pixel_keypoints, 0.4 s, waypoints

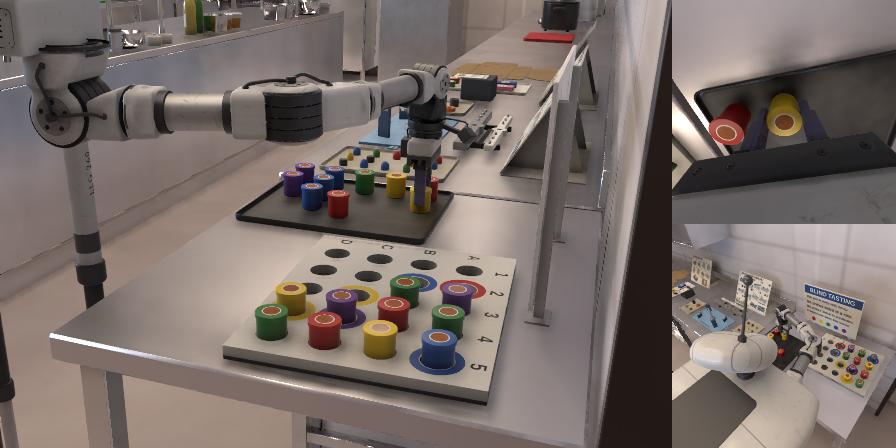R 169 -56 1472, -2 94 34, -30 32 -90, 41. Base. Camera 487, 2 -94 -34

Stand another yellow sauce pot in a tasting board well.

R589326480587413478582423483 B500500500
